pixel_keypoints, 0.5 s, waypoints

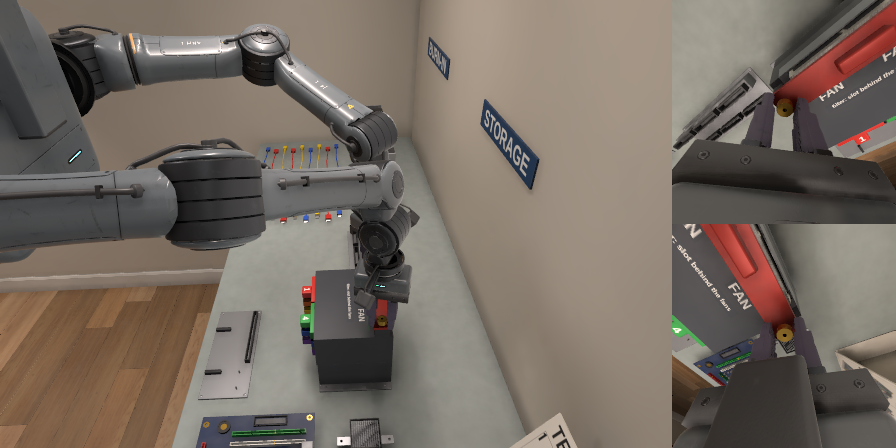R 86 178 807, 4 81 58, 97 11 -23, 25. L 83 70 957, 4 82 58, -75 41 -53, 25. Base. Camera 806, -4 -82 -58

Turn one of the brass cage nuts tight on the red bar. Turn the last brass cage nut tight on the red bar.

R546567500538649476551628523 L536479500540555494533537506 B500500500
